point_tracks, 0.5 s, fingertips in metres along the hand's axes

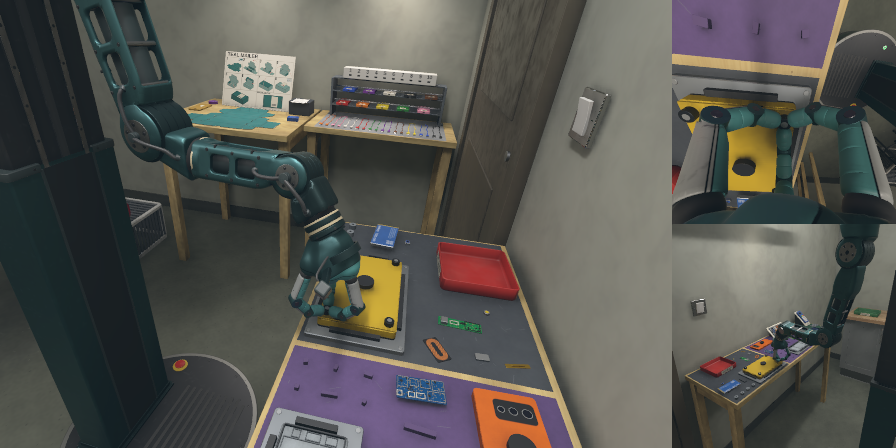R -15 152 629, -6 88 48, -81 -33 49, 11, tips 0 -13 135, 12 7 136, -12 7 136. Base. Camera 1305, 6 -88 -48
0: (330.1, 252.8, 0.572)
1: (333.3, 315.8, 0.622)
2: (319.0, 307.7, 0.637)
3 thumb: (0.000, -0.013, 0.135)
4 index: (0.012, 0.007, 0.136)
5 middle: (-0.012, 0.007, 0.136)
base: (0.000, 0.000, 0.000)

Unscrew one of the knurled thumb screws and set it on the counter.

0: (330.8, 252.4, 0.571)
1: (333.4, 316.1, 0.619)
2: (320.2, 306.8, 0.638)
3 thumb: (0.000, -0.014, 0.135)
4 index: (0.013, 0.007, 0.136)
5 middle: (-0.013, 0.007, 0.136)
